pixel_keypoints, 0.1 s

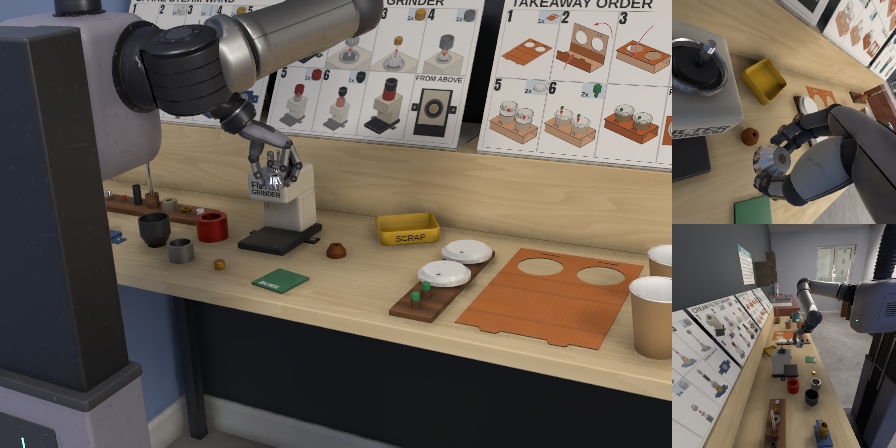R -105 -76 1522, 5 94 35, 99 -9 9, 29, tips 12 18 104, 20 59 105, 4 59 105, -8 35 48. Base. Camera 603, -5 -94 -35

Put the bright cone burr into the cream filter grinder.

R433283525429385524448382524t501516497i499492498m500493498r500500500 B500500500
